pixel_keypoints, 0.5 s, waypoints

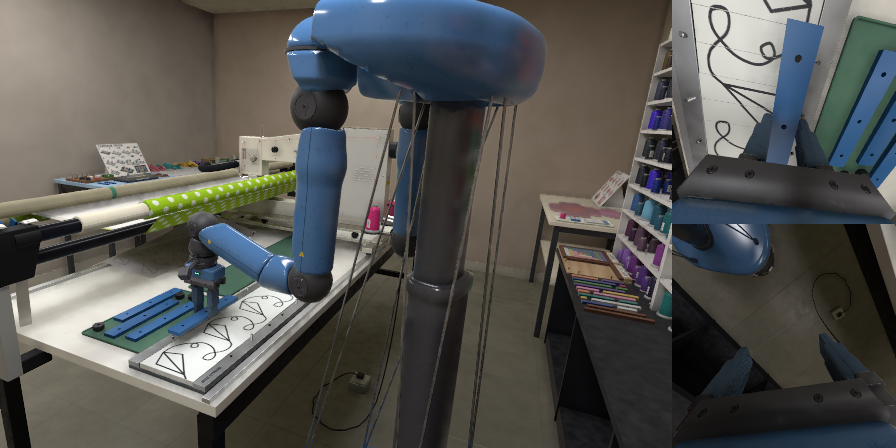R 300 124 1547, -5 97 25, -66 -21 72, 94. L -340 222 1073, -5 97 25, -92 -14 37, 35. Base. Camera 1422, 5 -97 -25

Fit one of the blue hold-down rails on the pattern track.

R581502500 L400576464394639464409645466 B500500500
